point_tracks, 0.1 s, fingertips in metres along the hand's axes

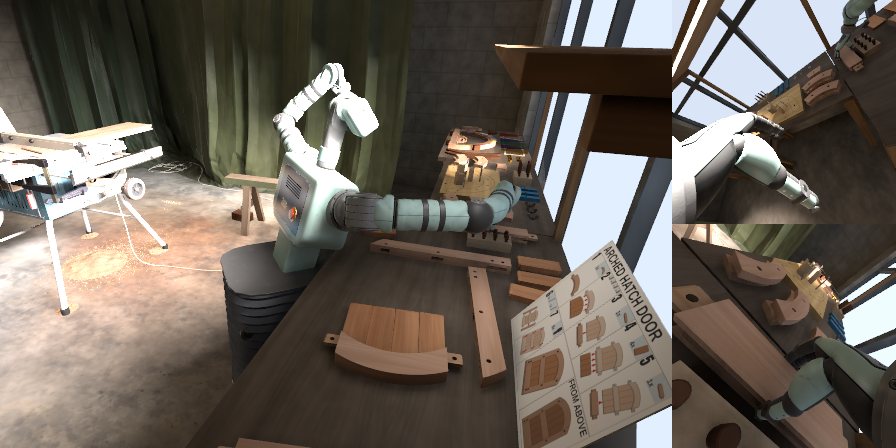R 575 20 1424, -1 90 43, 32 -40 86, 51, tips 13 2 105, 17 65 105, 3 66 105. L 81 -441 1618, -2 90 43, -99 4 -11, 81, tips 13 10 103, 18 -89 104, 3 -90 105. Base. Camera 641, 1 -90 -43
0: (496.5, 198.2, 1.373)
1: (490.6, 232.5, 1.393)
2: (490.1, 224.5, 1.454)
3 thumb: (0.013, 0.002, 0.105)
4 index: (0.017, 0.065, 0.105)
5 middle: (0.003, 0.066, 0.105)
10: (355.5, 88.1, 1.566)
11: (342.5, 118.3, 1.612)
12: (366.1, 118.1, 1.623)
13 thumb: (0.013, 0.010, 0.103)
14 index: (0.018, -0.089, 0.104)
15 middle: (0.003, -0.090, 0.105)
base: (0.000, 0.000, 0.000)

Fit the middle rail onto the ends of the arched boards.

0: (498.0, 192.0, 1.362)
1: (491.9, 225.8, 1.389)
2: (491.4, 219.6, 1.438)
3 thumb: (0.014, 0.031, 0.102)
4 index: (0.017, 0.046, 0.101)
5 middle: (0.003, 0.055, 0.102)
10: (355.5, 88.1, 1.566)
11: (342.5, 118.3, 1.612)
12: (366.1, 118.1, 1.624)
